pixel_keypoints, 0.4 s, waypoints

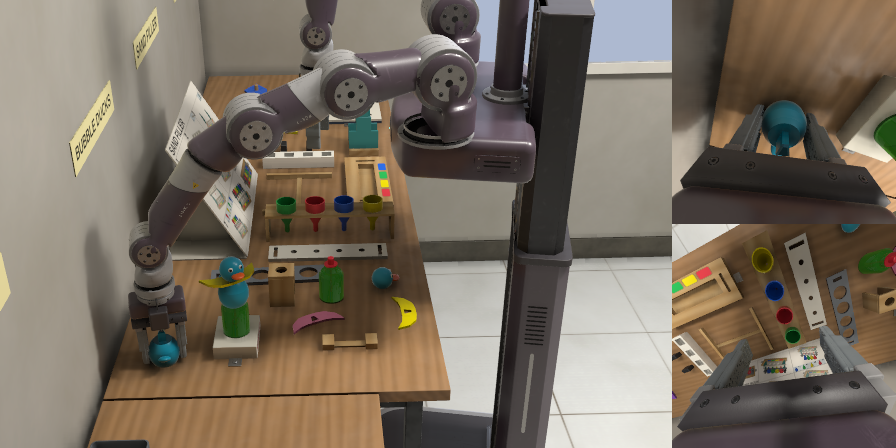R -38 -195 1828, 2 88 48, -16 48 -86, 94. L -312 231 1541, 2 88 48, 97 -13 20, 55. Base. Camera 963, -1 -88 -48

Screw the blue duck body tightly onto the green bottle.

R480284500486349500476379500 L319592494345671493309680494 B500500500
